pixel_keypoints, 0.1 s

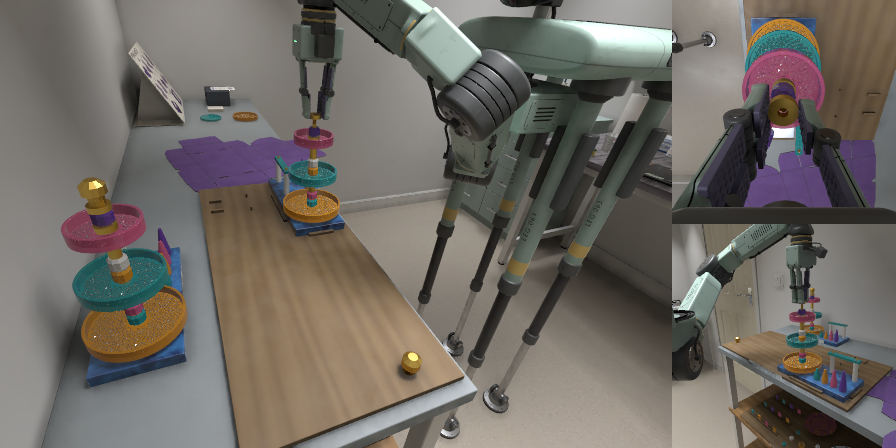R -43 -237 698, -7 84 53, -92 15 -36, 23. Base. Camera 450, 7 -84 -53

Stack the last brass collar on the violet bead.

R481234505486330502470331507 B500500500
